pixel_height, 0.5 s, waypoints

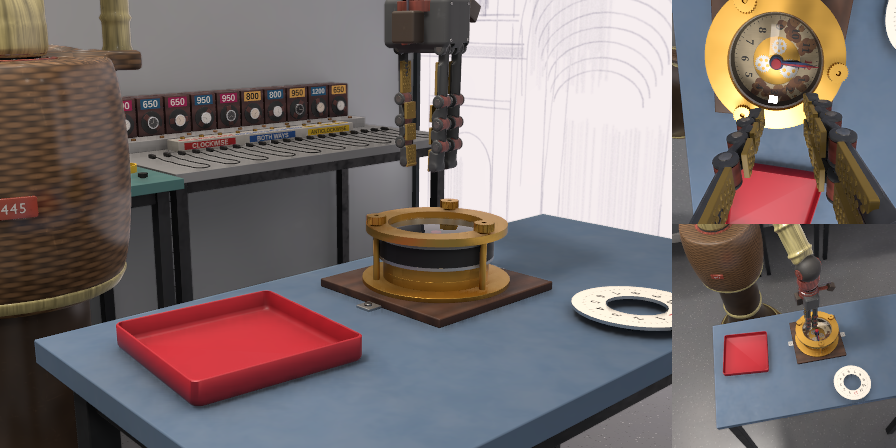R 106 150 1004, 0 100 -1, 75 -1 -66, 38. Camera 334, 0 23 97, 100 1 0

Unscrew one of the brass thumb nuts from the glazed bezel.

R461174157500568501500
